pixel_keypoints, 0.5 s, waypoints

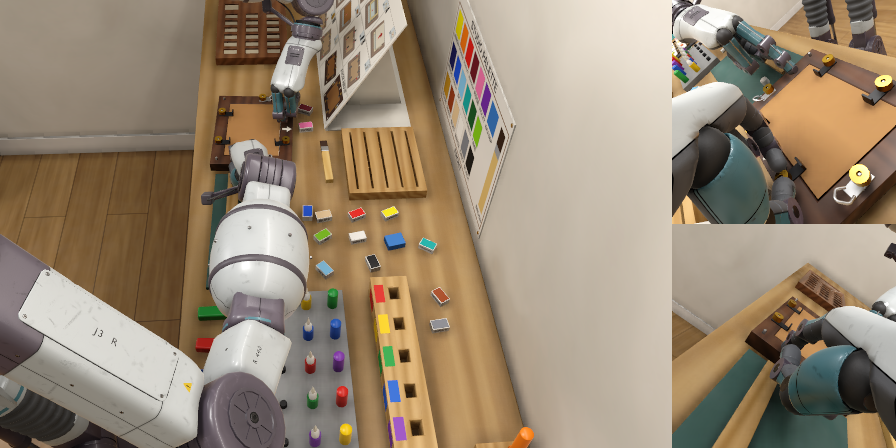R -174 -70 1328, -10 45 89, -17 -89 43, 0, tips 44 96 117, 40 136 150, 7 50 80. L -103 -239 1458, -3 66 75, 23 -73 65, 1, tips 27 -43 133, 28 -73 135, 9 -56 79. Base. Camera 988, 4 -64 -76

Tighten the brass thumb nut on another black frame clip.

R411405514414466509412453510t500500500i497475506m500500500 L451269501454334500451340503t499487493i502513493m500500500 B500500500
